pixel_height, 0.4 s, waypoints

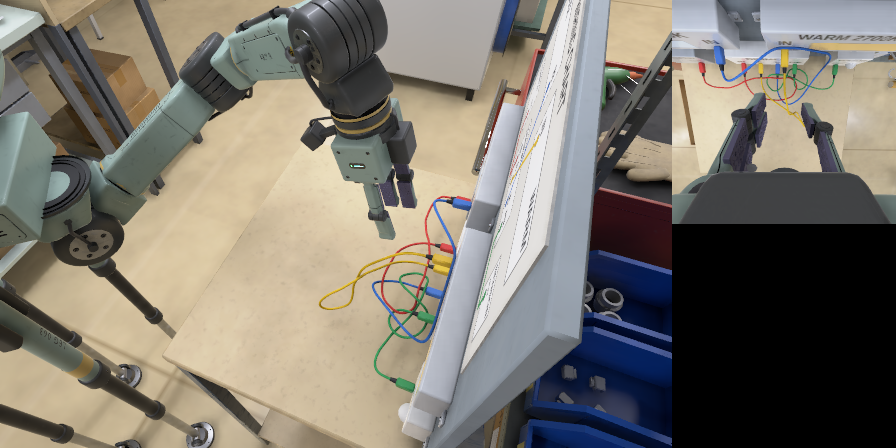R 55 442 340, 26 96 -10, -38 0 -93, 45. Base. Camera 716, -4 81 59, 100 4 0

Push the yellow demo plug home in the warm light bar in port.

R429239236501501502475 B500500500
